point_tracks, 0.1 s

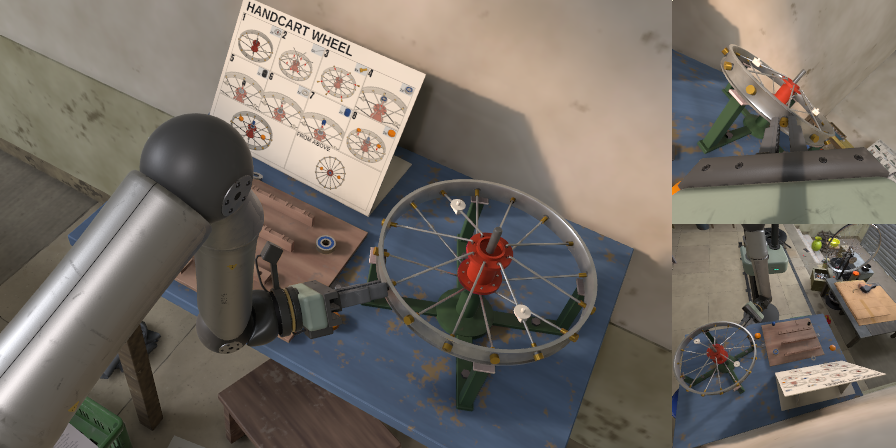R 58 96 973, 94 -19 28, 29 6 -95, 12. Camera 916, 9 -66 -75
0: (296.2, 307.1, 0.940)
1: (371.3, 287.2, 0.989)
2: (379.0, 290.5, 0.958)

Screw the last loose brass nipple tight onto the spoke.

0: (297.2, 307.2, 0.940)
1: (370.6, 286.7, 0.996)
2: (381.8, 291.3, 0.951)
